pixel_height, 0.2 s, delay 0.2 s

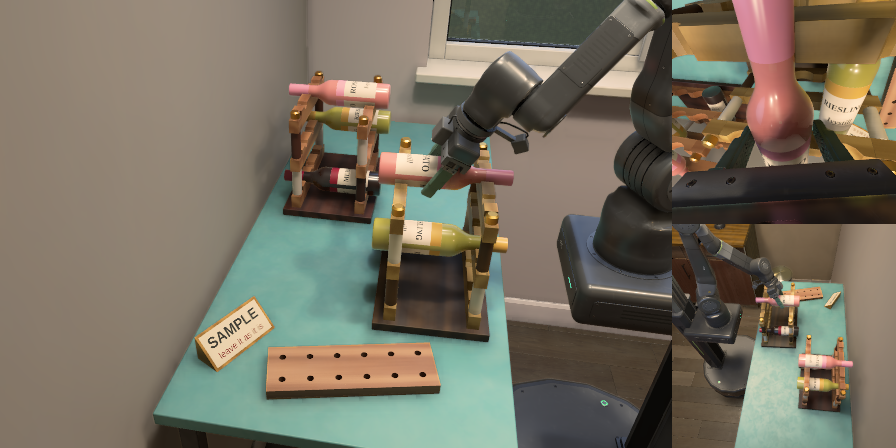R 176 509 931, -40 87 28, -14 24 -96, 71. Base. Camera 757, 1 55 83, 100 -1 0

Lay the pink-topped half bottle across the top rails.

R445145312 B500500500
